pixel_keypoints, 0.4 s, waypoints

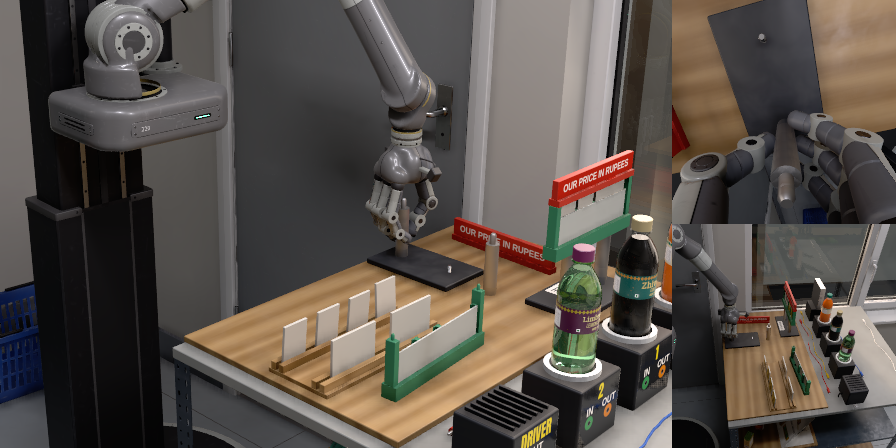R 133 8 2177, -1 93 36, -86 17 -47, 19, tips 0 -20 175, 30 12 175, 0 22 178, -30 12 176. Base. Camera 865, 1 -93 -36

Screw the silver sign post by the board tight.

R567420500571508494559506506t500512496i500501500m500487496r500501500 B500500501
